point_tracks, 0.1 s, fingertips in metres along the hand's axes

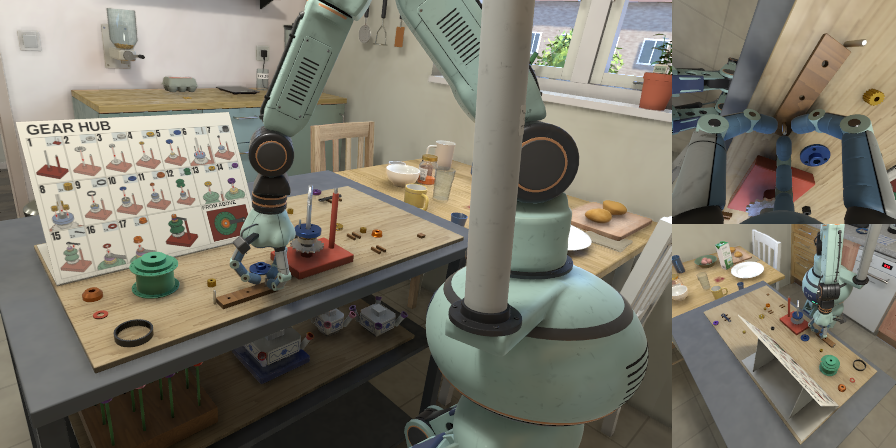R -129 110 848, -9 92 39, -63 -35 69, 18, tips 0 -17 132, 15 9 132, -15 9 133. Base. Camera 466, 8 -92 -39
0: (267.6, 222.7, 0.802)
1: (270.8, 286.7, 0.835)
2: (260.0, 277.6, 0.861)
3 thumb: (0.000, -0.017, 0.132)
4 index: (0.015, 0.009, 0.132)
5 middle: (-0.015, 0.009, 0.133)
base: (0.000, 0.000, 0.000)

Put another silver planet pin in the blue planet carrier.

0: (267.7, 222.7, 0.801)
1: (270.0, 286.1, 0.836)
2: (260.8, 278.3, 0.859)
3 thumb: (0.000, -0.012, 0.132)
4 index: (0.011, 0.006, 0.132)
5 middle: (-0.010, 0.006, 0.133)
